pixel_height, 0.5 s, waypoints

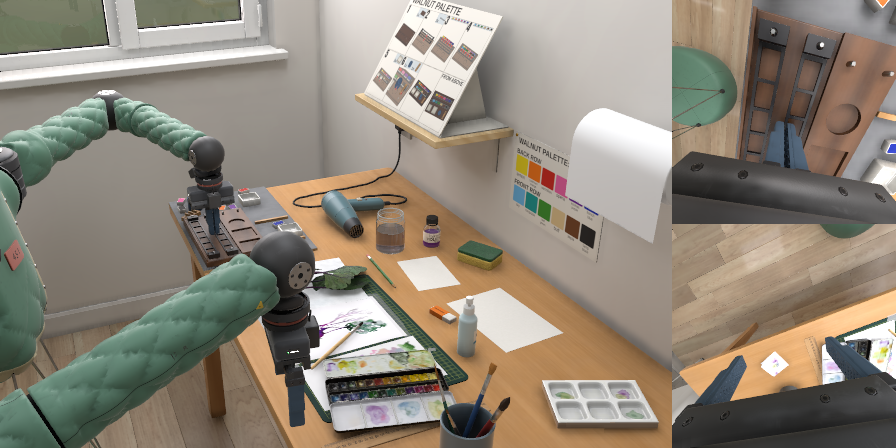R -80 667 847, 0 100 0, -24 0 97, 110. L -334 818 1710, 0 100 0, 92 0 39, 3. Base. Camera 857, -1 43 90, 100 2 0

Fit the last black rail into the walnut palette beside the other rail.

R288389190 L213228038500500500515 B500500500
